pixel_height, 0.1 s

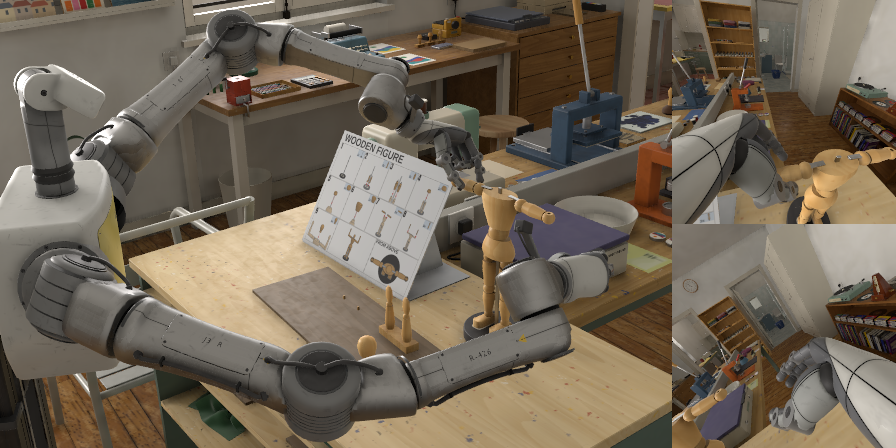R 352 659 1288, 0 39 92, 100 0 0, 39, tips 14 23 134, 26 78 136, 7 78 135, -11 43 71. L 231 626 1608, 36 81 -47, -79 -1 -61, 19, tips 14 -26 134, 17 -76 136, 6 -47 78, -11 -44 70. Base. Camera 939, -2 40 91, 100 5 0

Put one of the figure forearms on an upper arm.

R568263281t500500500i500501499r500500500 L458166334498500499499t500500500i499501500m500500502r500501501 B500500500
